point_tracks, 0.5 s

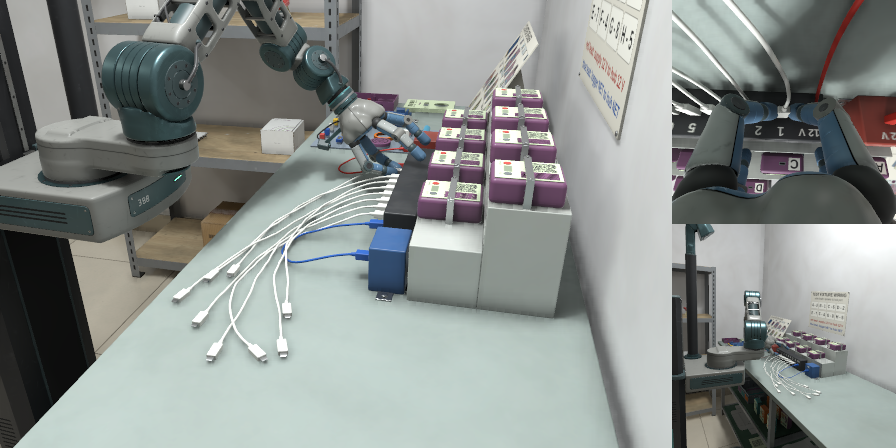R 131 -125 1222, 67 73 14, 66 -68 33, 86, tips 0 -22 155, 20 0 158, 0 83 157, -87 0 158. Base. Camera 1276, -1 -90 -44
0: (359.6, 119.7, 1.206)
1: (381.8, 179.5, 1.205)
2: (413.7, 146.8, 1.240)
3: (0.000, -0.022, 0.155)
4: (0.020, 0.000, 0.158)
5: (0.000, 0.083, 0.157)
6: (-0.087, 0.000, 0.158)
base: (0.000, 0.000, 0.000)

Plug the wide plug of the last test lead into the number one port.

0: (359.8, 119.8, 1.205)
1: (382.0, 179.7, 1.204)
2: (414.2, 146.7, 1.239)
3: (0.000, -0.023, 0.159)
4: (0.027, 0.000, 0.158)
5: (0.000, 0.083, 0.158)
6: (-0.087, 0.000, 0.157)
